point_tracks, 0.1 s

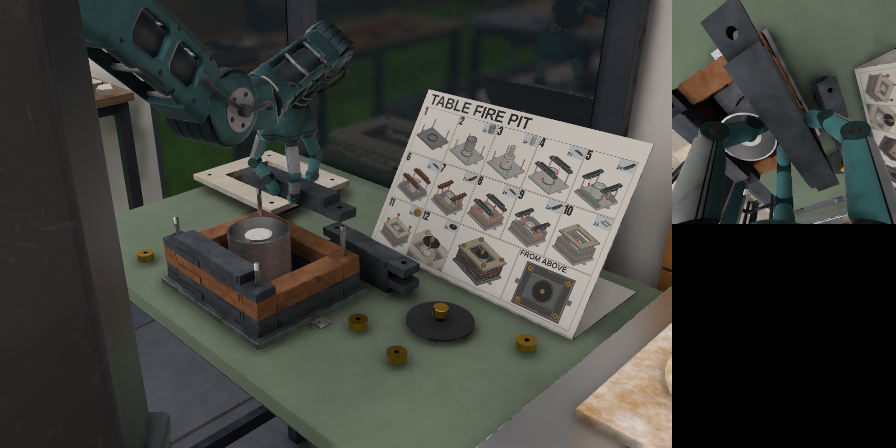R -76 -57 1146, 3 90 44, 96 10 -26, 40, tips 0 -25 150, 30 17 153, -22 13 151. Base. Camera 603, -2 -90 -44
0: (284.6, 117.6, 1.094)
1: (271.7, 186.7, 1.154)
2: (306.3, 189.8, 1.138)
3: (0.000, -0.025, 0.150)
4: (0.030, 0.017, 0.153)
5: (-0.022, 0.013, 0.151)
base: (0.000, 0.000, 0.000)

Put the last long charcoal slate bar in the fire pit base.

0: (287.1, 119.2, 1.090)
1: (277.1, 188.7, 1.148)
2: (303.3, 191.4, 1.136)
3: (0.000, -0.018, 0.148)
4: (0.008, 0.006, 0.144)
5: (-0.010, 0.011, 0.147)
